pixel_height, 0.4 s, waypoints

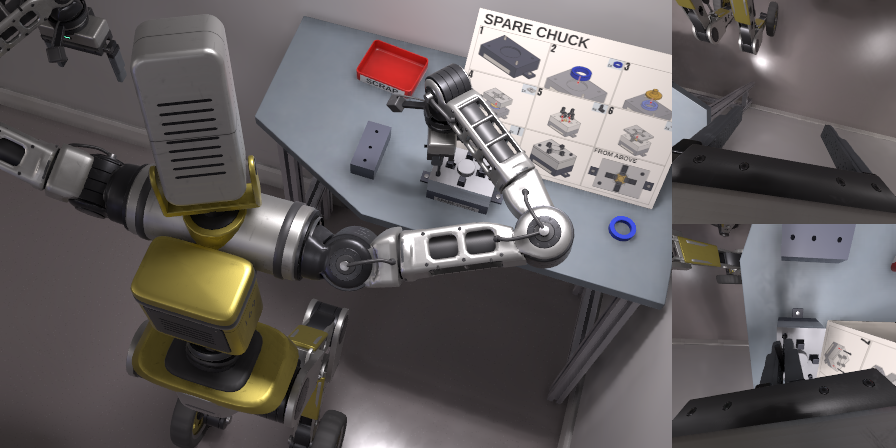R 159 1273 820, 0 100 0, 8 0 100, 4. L -475 1174 961, 0 100 0, -95 0 31, 110. Base. Camera 1408, -2 88 47, 100 2 0

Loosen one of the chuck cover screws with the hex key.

R438158135499391500496 L090065234 B500500500
